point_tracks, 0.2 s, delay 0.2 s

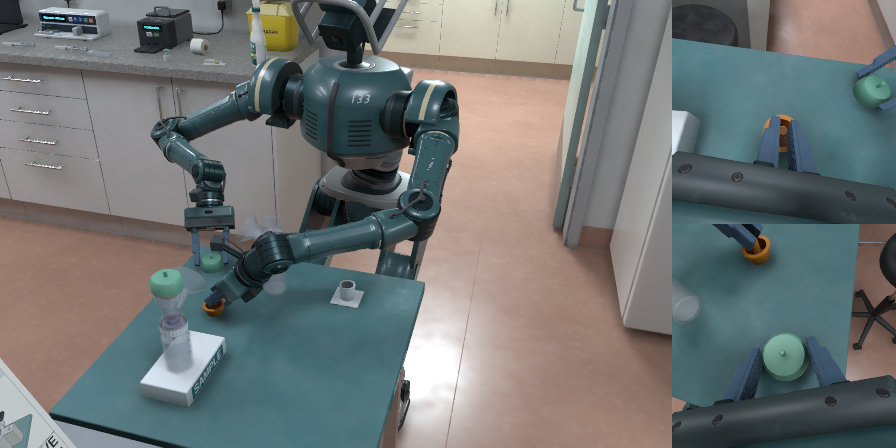R -285 82 1422, 8 97 -21, -99 6 -10, 53. L -248 149 1264, -65 46 61, 42 -45 79, 11. Base. Camera 796, 0 -87 -50
0: (208.7, 207.9, 1.448)
1: (226.6, 257.7, 1.426)
2: (194.3, 259.7, 1.418)
10: (246.2, 272.2, 1.191)
11: (217.3, 292.4, 1.276)
12: (208.5, 300.6, 1.252)
base: (0.000, 0.000, 0.000)

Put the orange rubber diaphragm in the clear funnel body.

0: (207.8, 200.5, 1.438)
1: (222.5, 250.7, 1.415)
2: (196.6, 252.3, 1.409)
10: (247.8, 237.3, 1.159)
11: (216.4, 261.5, 1.240)
12: (208.9, 268.4, 1.218)
